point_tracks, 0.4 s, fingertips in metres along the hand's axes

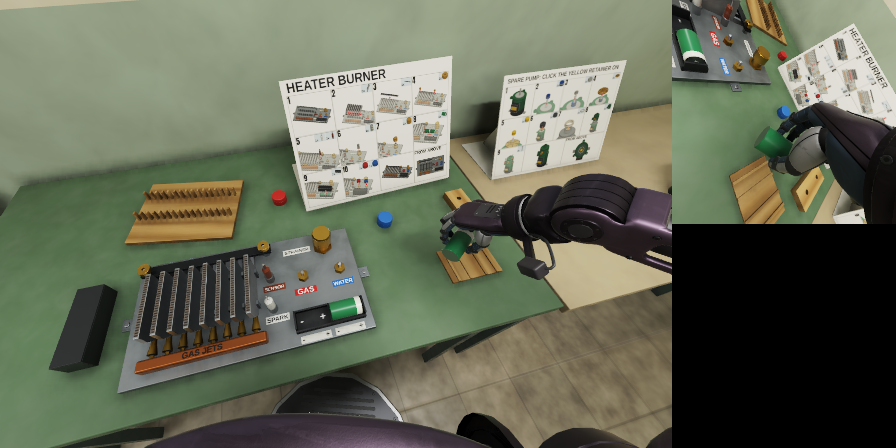R 228 36 482, 9 55 83, -71 -54 44, 28, tips 11 21 105, 21 61 106, 3 62 105, -8 34 56, -18 33 50. Base. Camera 533, 0 -59 -81
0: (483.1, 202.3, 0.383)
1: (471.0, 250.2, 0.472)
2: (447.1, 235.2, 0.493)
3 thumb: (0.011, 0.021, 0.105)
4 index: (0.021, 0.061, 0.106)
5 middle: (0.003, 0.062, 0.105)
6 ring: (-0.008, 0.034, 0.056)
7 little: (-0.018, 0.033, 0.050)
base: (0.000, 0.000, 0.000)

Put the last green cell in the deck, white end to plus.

0: (483.4, 202.3, 0.382)
1: (467.3, 247.9, 0.474)
2: (450.7, 237.5, 0.489)
3 thumb: (0.012, 0.037, 0.102)
4 index: (0.020, 0.054, 0.105)
5 middle: (0.003, 0.056, 0.103)
6 ring: (-0.008, 0.033, 0.056)
7 little: (-0.018, 0.033, 0.049)
base: (-0.031, 0.103, -0.072)
